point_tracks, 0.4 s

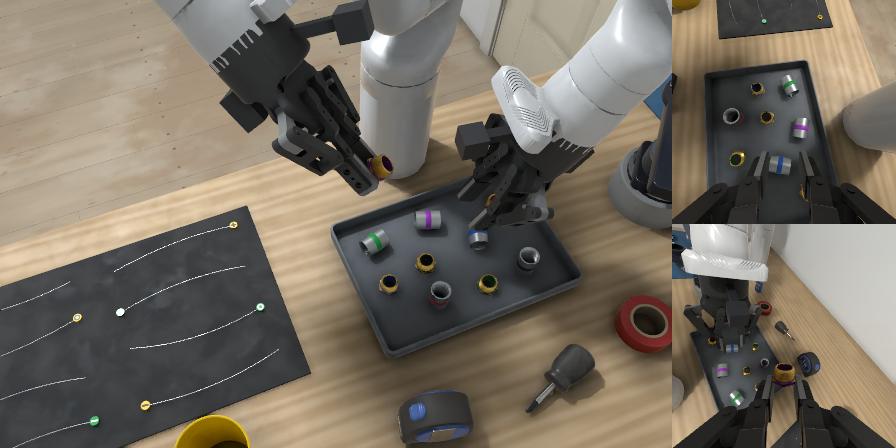R 18 -56 554, 65 68 35, -22 60 -77, 21. L 164 -25 695, -38 52 76, -20 -85 48, 33. Camera 664, -2 -52 -85
0: (263.6, 58.3, 0.512)
1: (359.5, 149.5, 0.570)
2: (350.8, 173.5, 0.538)
10: (549.6, 133.3, 0.604)
11: (473.3, 181.4, 0.708)
12: (488.2, 220.5, 0.682)

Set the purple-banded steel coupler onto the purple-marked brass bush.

0: (263.6, 58.1, 0.512)
1: (357.4, 155.3, 0.562)
2: (353.1, 167.1, 0.546)
10: (539.0, 129.4, 0.616)
11: (455.3, 170.8, 0.716)
12: (462.4, 209.1, 0.688)
